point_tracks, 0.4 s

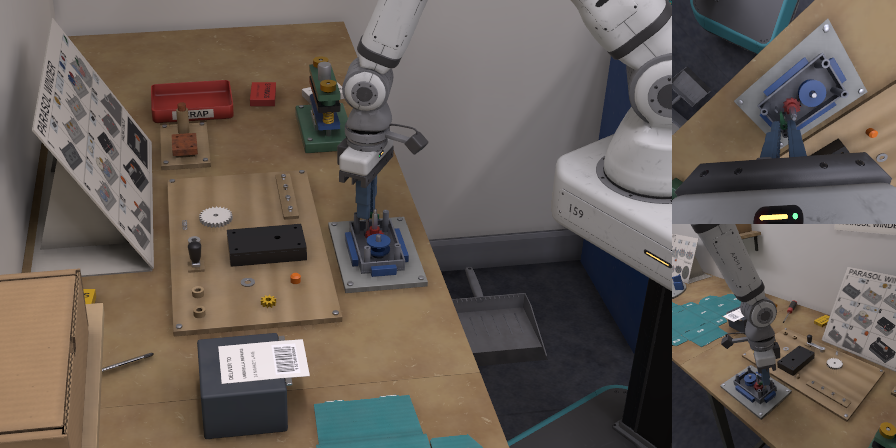R 49 -26 1815, 0 84 54, -42 49 -76, 10. Base. Camera 1020, 0 -84 -54
0: (366.1, 142.0, 1.750)
1: (368.8, 202.6, 1.827)
2: (361.3, 211.5, 1.804)
base: (0.000, 0.000, 0.000)

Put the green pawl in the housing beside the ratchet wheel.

0: (366.2, 151.7, 1.760)
1: (368.6, 211.9, 1.836)
2: (361.8, 220.2, 1.815)
